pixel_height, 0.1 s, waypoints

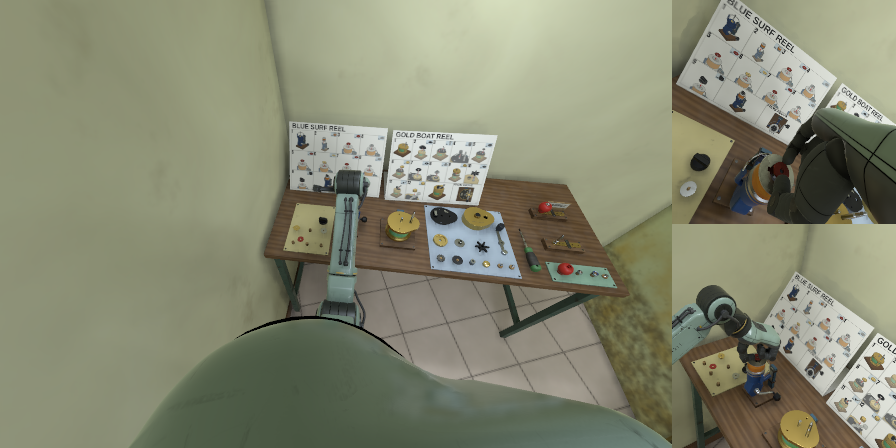R 54 696 608, 1 100 3, 29 -3 96, 8, tips 23 36 128, 24 74 131, 8 53 79, -13 50 70. Camera 884, 0 80 60, 100 0 0

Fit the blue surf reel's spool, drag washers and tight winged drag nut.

R350204184500500500496t500502499i501497499m500500500r500500501
